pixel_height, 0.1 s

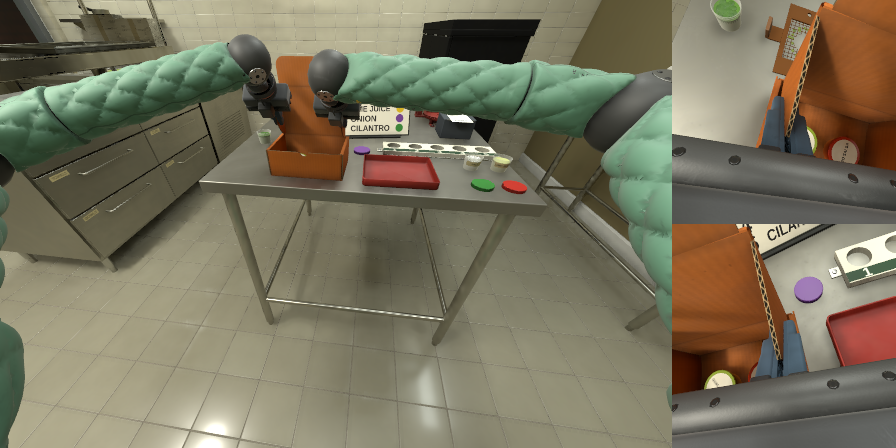R 19 207 713, 15 64 75, 98 1 -20, 2. L -168 206 737, 6 74 67, 100 -1 -7, 2. Base. Camera 344, 0 63 78, 100 0 0

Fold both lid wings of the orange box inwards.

R341126129519500497498 L277123128520500498499 B500500500
